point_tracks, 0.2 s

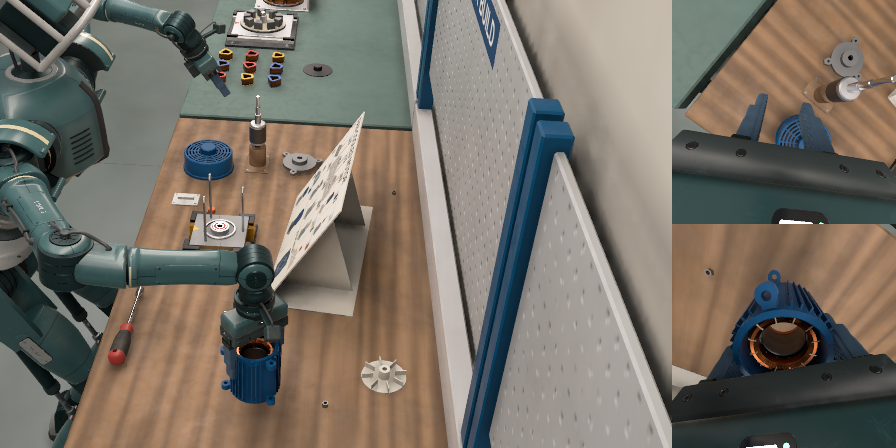R -146 243 1551, -6 82 57, -79 31 -53, 84. L -298 -356 2264, 40 60 69, 44 54 -72, 40. Base. Camera 1211, 6 -82 -57
0: (253.6, 307.7, 1.483)
1: (277.5, 347.8, 1.579)
2: (228.4, 371.0, 1.523)
10: (197.1, 52.5, 2.181)
11: (224.7, 91.3, 2.243)
12: (216.8, 81.4, 2.286)
base: (0.000, 0.000, 0.000)

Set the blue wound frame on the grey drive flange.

0: (245.1, 274.4, 1.499)
1: (265.0, 315.5, 1.595)
2: (224.9, 337.9, 1.540)
10: (196.8, 52.5, 2.182)
11: (224.4, 91.3, 2.244)
12: (216.5, 81.5, 2.287)
